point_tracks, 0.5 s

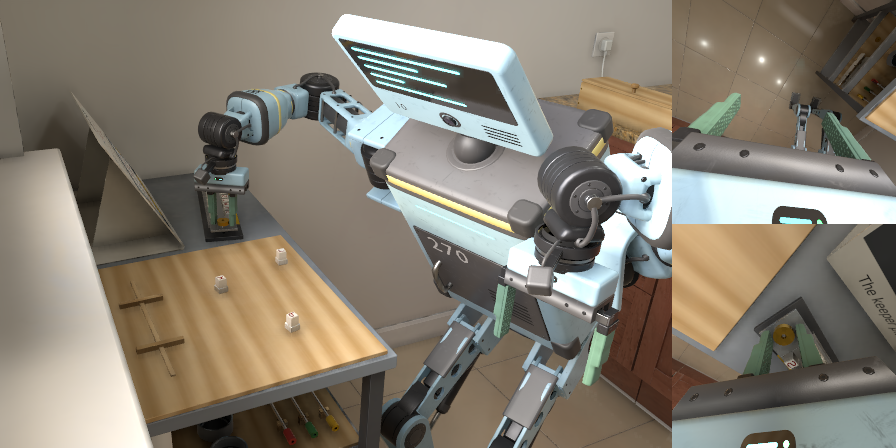R -254 -11 1508, -4 90 43, -99 -9 9, 32. L 248 148 795, -3 90 43, -68 -34 65, 110. Base. Camera 697, 3 -90 -43
0: (220.6, 168.2, 1.457)
1: (233.6, 219.1, 1.506)
2: (211.1, 217.1, 1.511)
10: (562.3, 258.7, 0.743)
11: (498.3, 323.5, 0.837)
12: (594.9, 374.0, 0.752)
base: (0.000, 0.000, 0.000)

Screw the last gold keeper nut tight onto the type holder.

0: (220.8, 168.9, 1.457)
1: (234.6, 218.1, 1.514)
2: (210.2, 219.5, 1.502)
10: (562.2, 258.5, 0.743)
11: (498.3, 323.3, 0.837)
12: (594.9, 373.8, 0.752)
